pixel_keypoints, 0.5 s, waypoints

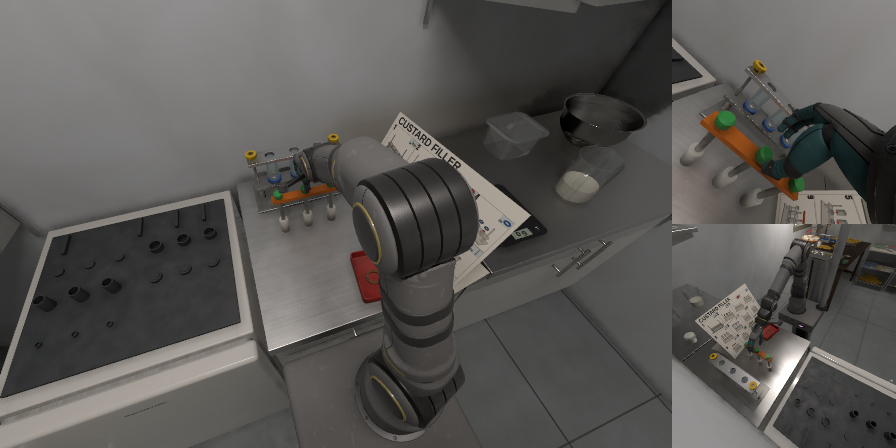R -83 -113 741, -6 46 88, -31 -85 42, 46, tips 12 10 104, 20 68 105, 6 68 105. Base. Head -19 52. Camera 690, 0 -62 -78

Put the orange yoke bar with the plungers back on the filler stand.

R466402541471461536465432534t500500500i500500500m500500500 B500500500
